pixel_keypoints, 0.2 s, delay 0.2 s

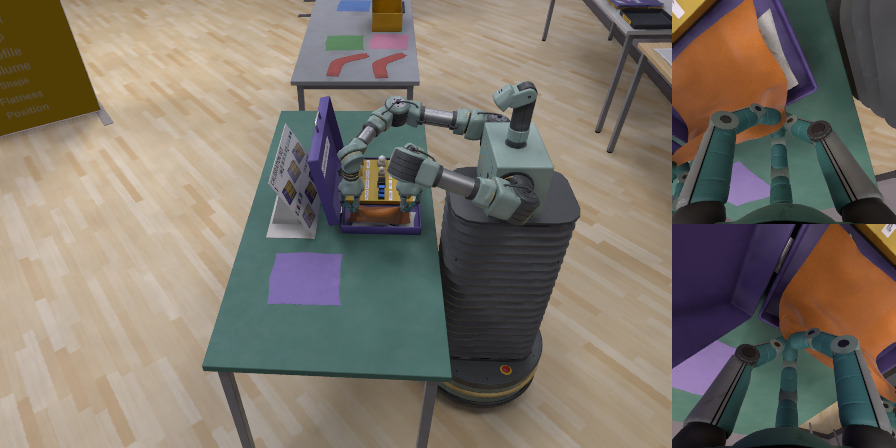R 60 -57 1953, 4 75 66, 100 2 -7, 0, tips 0 0 146, 14 7 139, 1 9 147. L 270 -56 1935, 3 75 66, 100 2 -8, 0, tips 0 0 146, 13 -5 139, -1 -9 147. Base. Camera 1354, -4 -75 -66

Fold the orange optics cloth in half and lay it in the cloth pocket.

R514440499508478500521478499t500528479i485492491m533472463 L572440500577478499564478500t500472478i485506492m533528464 B500500500
